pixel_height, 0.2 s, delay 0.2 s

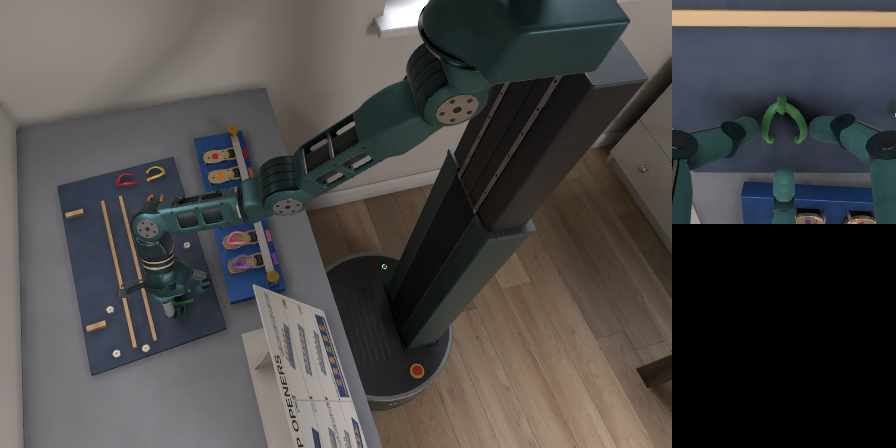R -242 1102 426, 17 98 7, 12 -9 99, 46, tips 0 -31 153, 28 16 153, -27 16 152. Base. Camera 1135, 7 87 49, 100 -9 0

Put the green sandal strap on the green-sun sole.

R185293035500500500491t500506500i495497500m504498501 B500500500
